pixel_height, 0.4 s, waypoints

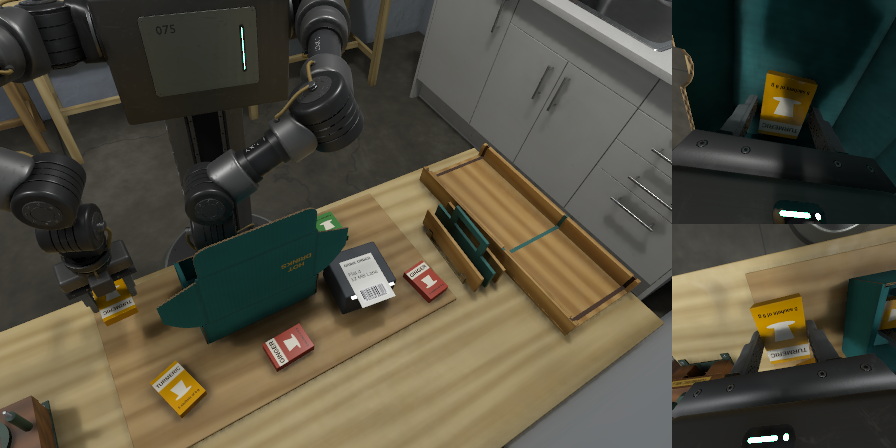R -346 764 412, 0 100 0, 83 0 55, 57. L -158 839 482, 0 100 -1, 51 0 -86, 70. Base. Camera 871, 7 78 63, 100 -9 0

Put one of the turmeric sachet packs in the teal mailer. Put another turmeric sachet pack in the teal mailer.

R160276131499453496498 L230264112498493501500
